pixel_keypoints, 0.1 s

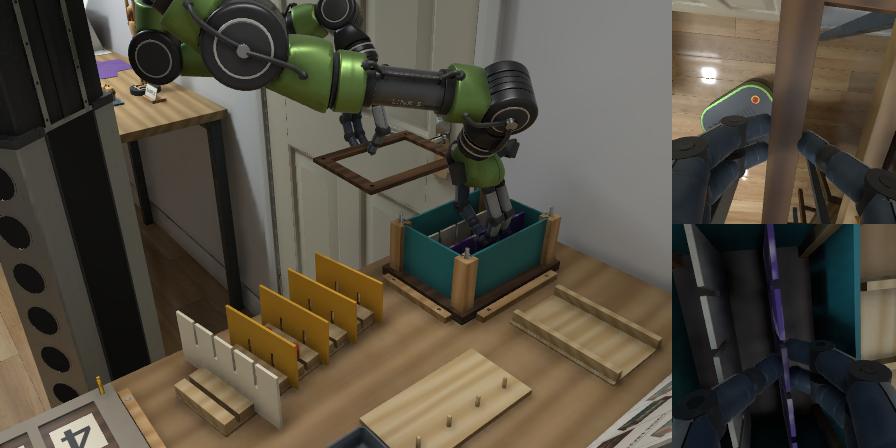R 233 12 947, 23 87 44, 58 24 -78, 0, tips 0 -8 145, 12 8 146, -12 8 146. L 56 -150 1127, 2 87 49, 61 38 -70, 17, tips 0 18 145, 12 -16 146, -12 -17 146. Base. Camera 566, -2 -87 -49

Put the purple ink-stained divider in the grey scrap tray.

R637392492t500514492i500487494m500488494 L529285500532382505524376495t500478489i500519492m500515495 B500500500
